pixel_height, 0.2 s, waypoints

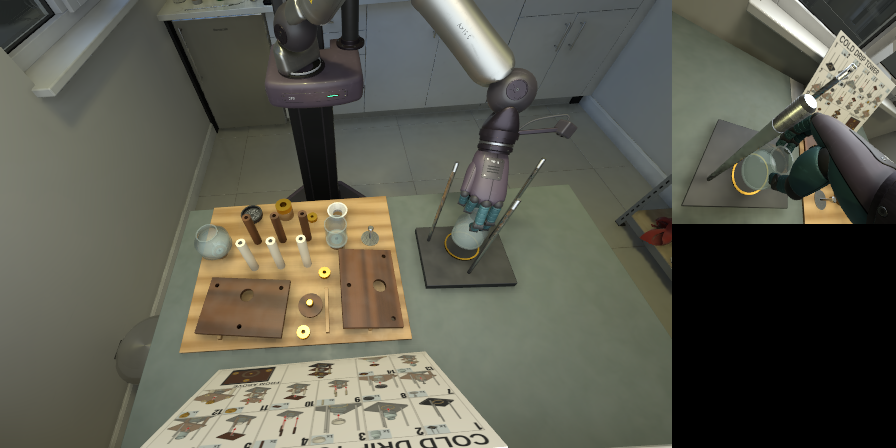R 270 518 375, 0 100 -1, -30 -1 -95, 34, tips 14 21 124, 24 70 126, 6 70 125, -10 43 56, -22 41 51. Base. Camera 662, -4 82 58, 100 5 0

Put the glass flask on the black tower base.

R472224111500500500485t502522495i498487497m500490497r500499500l501499501 B500500500
